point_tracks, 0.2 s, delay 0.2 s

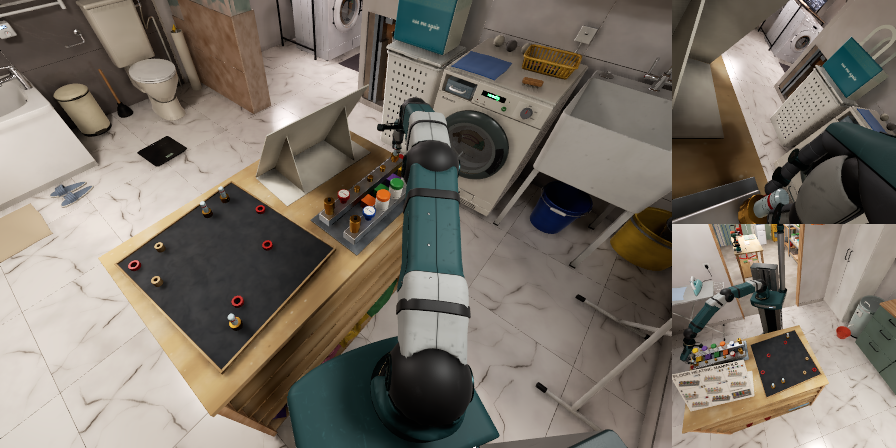R 214 -272 1067, 0 62 79, 13 -78 61, 0, tips 8 35 124, 23 55 126, 7 45 69. Base. Head -18 52. Camera 778, 0 -62 -79
0: (401.6, 115.6, 0.973)
1: (395.7, 147.8, 1.061)
2: (395.7, 144.2, 1.073)
3: (0.008, 0.035, 0.124)
4: (0.023, 0.055, 0.126)
5: (0.007, 0.045, 0.069)
base: (0.000, 0.000, 0.000)
head: (-0.317, 0.904)

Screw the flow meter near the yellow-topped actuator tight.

0: (401.6, 115.6, 0.973)
1: (395.7, 147.9, 1.061)
2: (395.7, 144.3, 1.073)
3: (0.021, 0.051, 0.118)
4: (0.019, 0.041, 0.120)
